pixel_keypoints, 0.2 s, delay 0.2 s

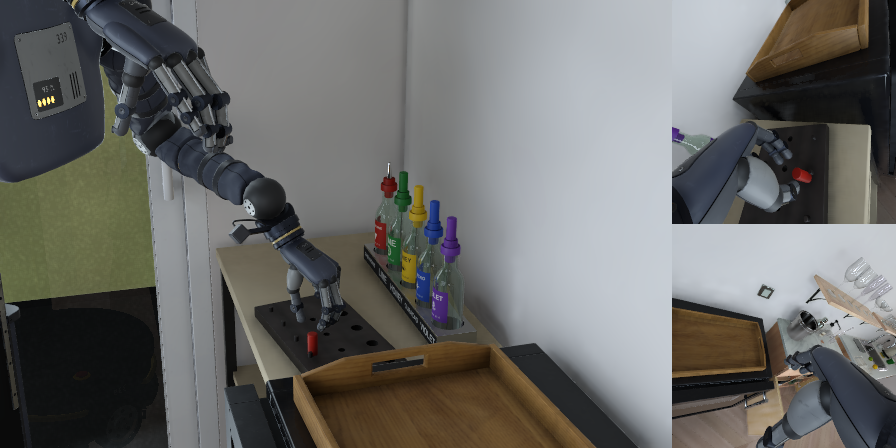R -168 -95 943, 0 93 36, 93 13 -33, 96, tips 15 -12 123, 21 106 124, 4 106 125, -13 107 122, -28 104 102. L -40 162 1595, 0 93 36, -86 -18 48, 30, tips 15 -24 124, 23 -69 125, 6 -69 125, -10 -40 66, -21 -39 59. Base. Camera 819, 0 -93 -36

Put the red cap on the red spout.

R327180500 L475562504466651503486660505t500496500i500505500m500505500r500500500l500500499 B500500500
